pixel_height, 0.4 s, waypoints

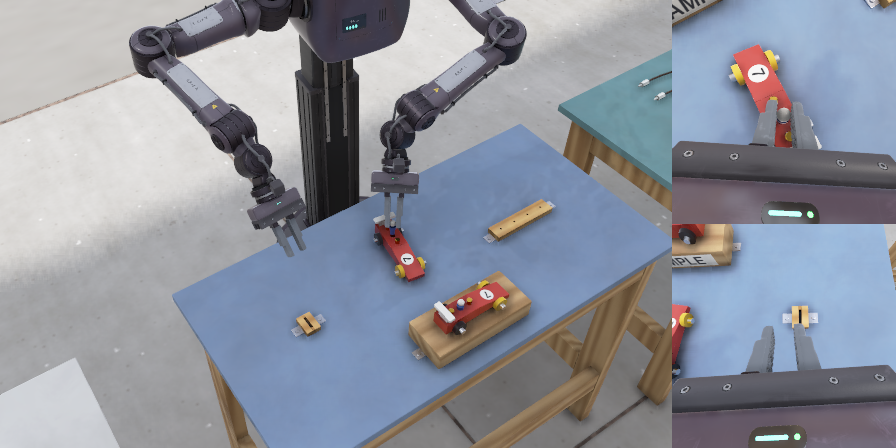R -121 1221 1072, 40 75 -53, -80 0 -60, 21. L 101 1311 1228, -6 79 -62, -100 0 10, 15. Base. Camera 1396, -2 73 68, 100 3 0

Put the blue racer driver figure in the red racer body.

R294247175 L392224077500500500495 B500500500
